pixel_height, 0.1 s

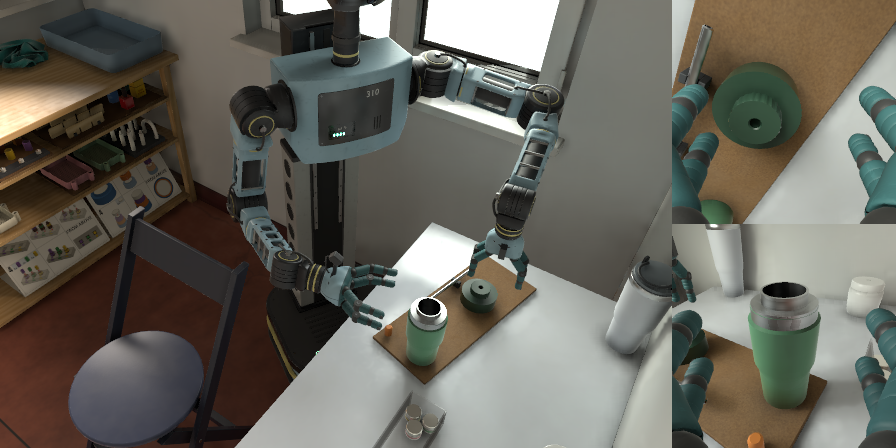R 106 899 774, 95 7 -30, -30 0 -95, 104, tips 19 -60 131, 19 60 131, -19 60 131, -19 -60 131. L 389 973 917, 0 100 0, 93 0 -36, 96, tips 19 56 131, 19 -56 131, -19 -56 131, -19 56 131. Base. Camera 1066, 0 67 75, 100 -1 0

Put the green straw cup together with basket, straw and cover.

R383297167500500500499t500500500i500500499m500500499r500500499 L485277086500440500501t500500500i500501500m500500500r500500500
